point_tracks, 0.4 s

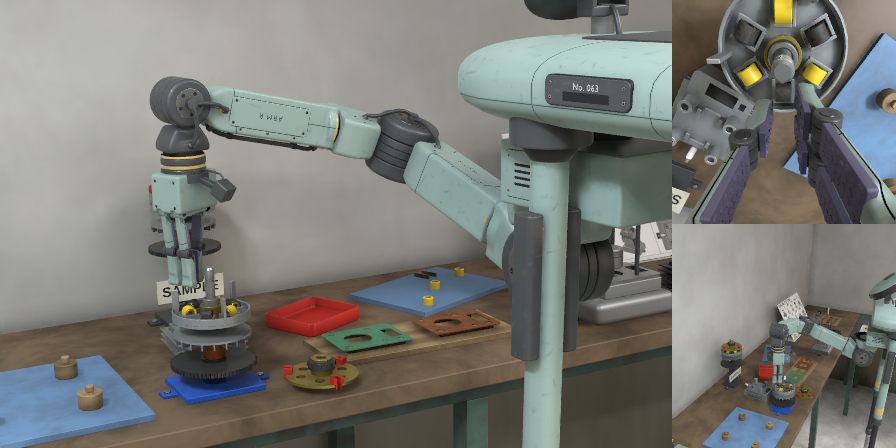R -212 69 1615, 2 98 21, -55 19 -81, 17. Base. Camera 1377, -3 -98 -21
0: (183.8, 189.0, 1.589)
1: (196.5, 268.0, 1.630)
2: (179.6, 273.8, 1.600)
base: (0.000, 0.000, 0.000)

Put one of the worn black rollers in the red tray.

0: (184.6, 207.6, 1.595)
1: (197.2, 285.8, 1.636)
2: (180.5, 291.8, 1.606)
